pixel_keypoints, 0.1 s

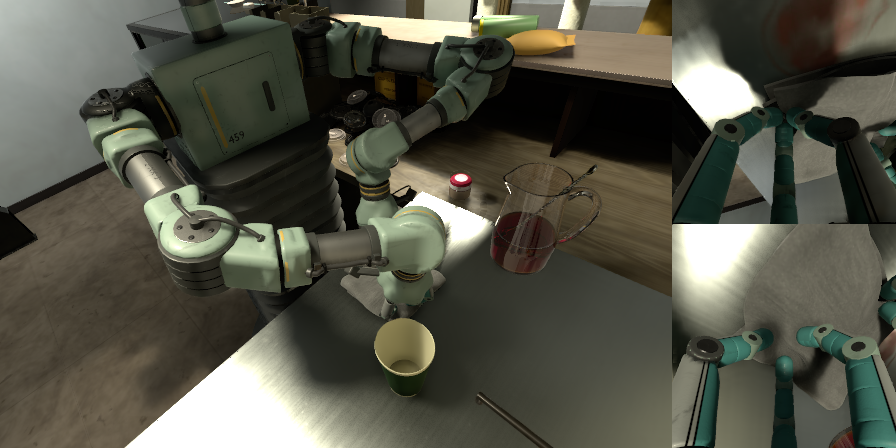R 124 149 673, 6 54 84, 61 -69 40, 25, tips 0 -20 145, 19 11 146, -17 10 146. L 103 67 766, 15 85 51, 85 15 -50, 4, tips 0 11 148, 9 -5 148, -8 -4 149. Camera 1519, -15 -72 -68

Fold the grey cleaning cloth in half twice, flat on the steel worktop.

R568574502554626500568597503t500498501i501500500m499501501 L540475499555547491535541508t500469479i464520468m534519467
